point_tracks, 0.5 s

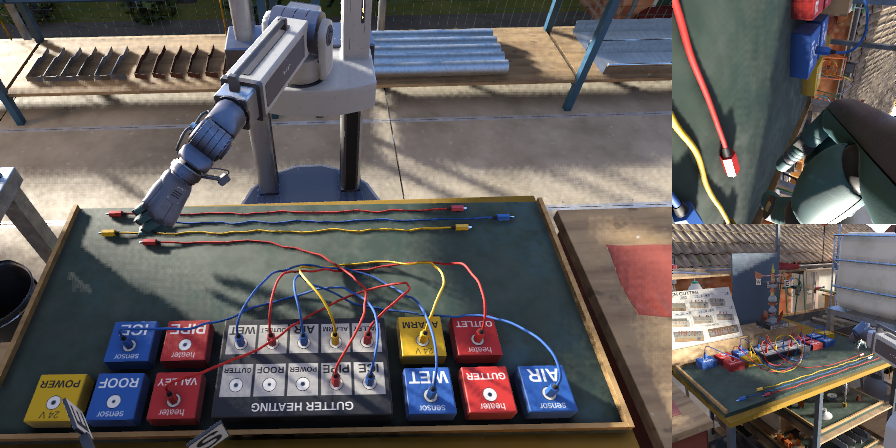R -404 2 1003, -79 39 47, 2 79 -62, 7, tips 15 29 122, 15 66 123, 7 36 87, -8 31 78, -18 32 70. Base. Camera 849, 0 -64 -77
0: (180.4, 200.6, 0.947)
1: (145.7, 218.8, 1.011)
2: (142.8, 229.0, 0.995)
3: (0.015, 0.029, 0.122)
4: (0.015, 0.066, 0.123)
5: (0.007, 0.036, 0.087)
6: (-0.008, 0.031, 0.078)
7: (-0.018, 0.032, 0.070)
base: (0.000, 0.000, 0.000)

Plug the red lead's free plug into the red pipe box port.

0: (183.8, 209.9, 0.967)
1: (149.6, 227.3, 1.032)
2: (146.9, 237.3, 1.015)
4: (0.015, 0.067, 0.123)
5: (0.006, 0.036, 0.086)
6: (-0.008, 0.031, 0.077)
7: (-0.018, 0.032, 0.071)
